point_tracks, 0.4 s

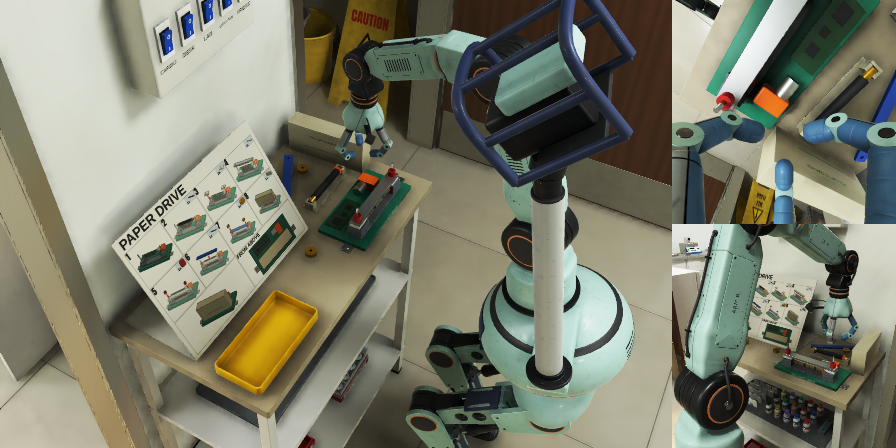R 60 -168 1752, -1 69 73, -93 -28 25, 39, tips 0 -27 133, 23 14 133, -24 14 132. Base. Camera 1272, 0 -69 -72
0: (362.4, 111.0, 1.664)
1: (372.4, 154.8, 1.744)
2: (349.0, 148.4, 1.759)
3: (0.000, -0.027, 0.133)
4: (0.023, 0.014, 0.133)
5: (-0.024, 0.014, 0.132)
base: (0.000, 0.000, 0.000)

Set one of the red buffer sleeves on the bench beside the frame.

0: (392.8, 123.3, 1.681)
1: (401.5, 167.3, 1.757)
2: (379.4, 159.0, 1.778)
3: (0.000, -0.028, 0.132)
